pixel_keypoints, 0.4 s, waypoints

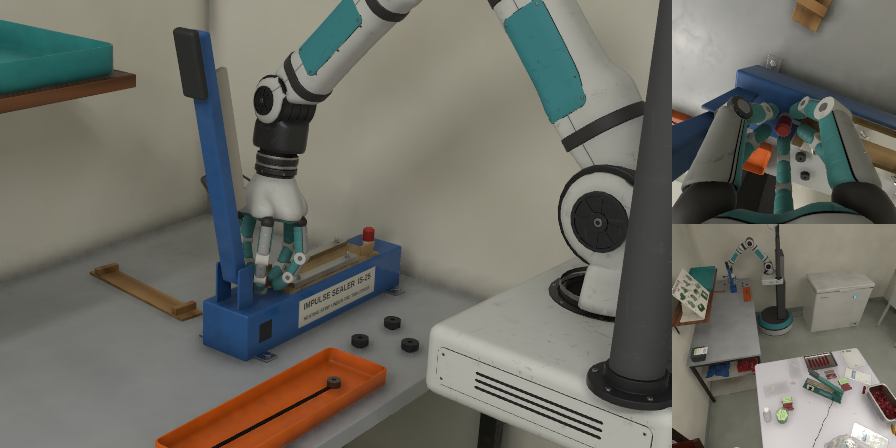R -105 75 1593, -14 97 21, 94 7 32, 34, tips 0 -25 146, 24 -8 146, 15 20 146, -15 20 146, -23 -8 146. Base. Camera 1498, 5 -94 -33

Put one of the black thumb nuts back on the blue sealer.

R437430495406552495445555496t500499500i500500501m500500500r500501500l499500500 B500500500
